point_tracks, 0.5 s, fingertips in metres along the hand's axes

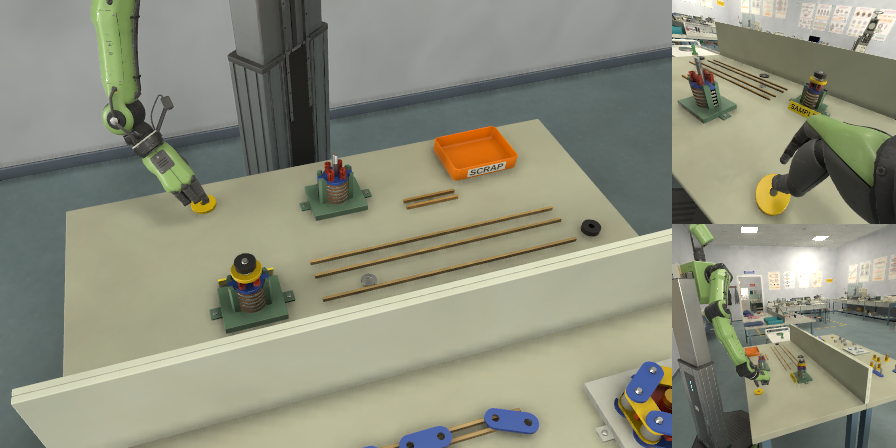R -286 -64 1311, 34 49 81, 52 62 -59, 9, tips 15 30 125, 15 64 125, 6 44 74, -10 40 66. Base. Camera 1749, -1 -69 -72
0: (169.3, 160.6, 1.215)
1: (197.8, 188.7, 1.320)
2: (203.2, 196.8, 1.303)
3 thumb: (0.015, 0.030, 0.125)
4 index: (0.015, 0.064, 0.125)
5 middle: (0.006, 0.044, 0.074)
6 ring: (-0.010, 0.040, 0.066)
base: (0.000, 0.000, 0.000)

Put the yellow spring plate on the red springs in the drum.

0: (170.2, 160.4, 1.214)
1: (198.7, 188.9, 1.318)
2: (203.9, 196.8, 1.302)
6 ring: (-0.010, 0.040, 0.065)
base: (0.000, 0.000, -0.058)
